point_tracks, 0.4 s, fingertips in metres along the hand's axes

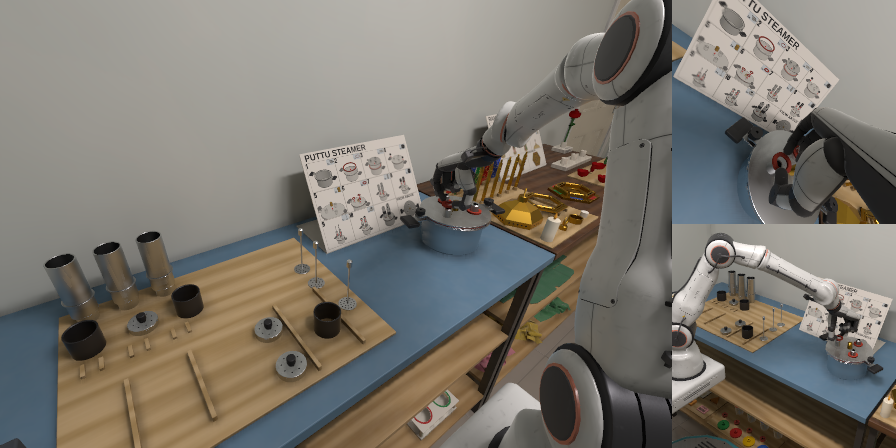R 330 -56 949, 5 85 53, -43 -46 78, 14, tips 24 41 155, 24 92 157, 9 62 97, -14 58 87, -31 57 78. Base. Camera 571, 2 -86 -50
0: (454.4, 164.8, 0.886)
1: (452.7, 206.2, 0.936)
2: (444.4, 201.3, 0.963)
3 thumb: (0.024, 0.041, 0.155)
4 index: (0.024, 0.092, 0.157)
5 middle: (0.009, 0.062, 0.097)
6 ring: (-0.014, 0.058, 0.087)
7 little: (-0.031, 0.057, 0.078)
base: (0.000, 0.000, 0.000)

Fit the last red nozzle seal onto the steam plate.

0: (454.8, 165.8, 0.889)
1: (452.5, 207.2, 0.937)
2: (444.6, 202.7, 0.963)
3 thumb: (0.025, 0.042, 0.154)
4 index: (0.024, 0.090, 0.156)
5 middle: (0.009, 0.062, 0.099)
6 ring: (-0.014, 0.058, 0.088)
7 little: (-0.030, 0.057, 0.079)
